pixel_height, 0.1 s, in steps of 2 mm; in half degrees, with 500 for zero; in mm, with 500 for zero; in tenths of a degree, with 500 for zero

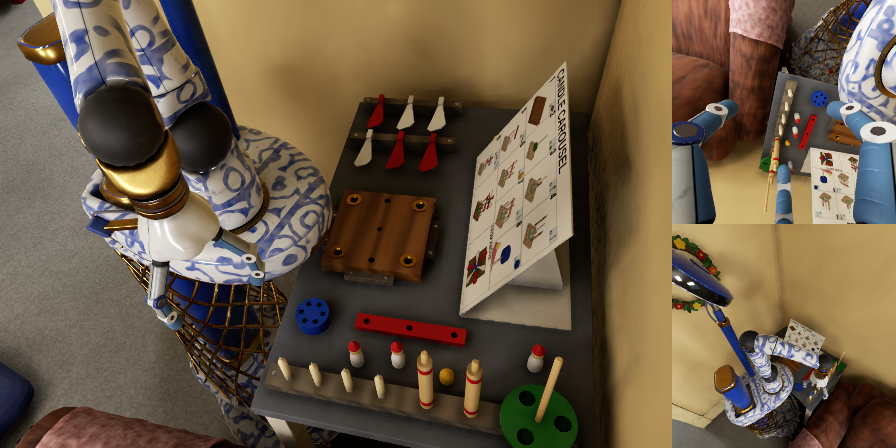R -244 552 402, 0 100 0, 52 0 85, 109, tips 0 -65 147, 53 31 147, -53 31 147. Base. Camera 1694, -11 75 65, 99 14 0

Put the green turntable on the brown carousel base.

R207278571500500500485t500507500i491495500m509495500 B500500500
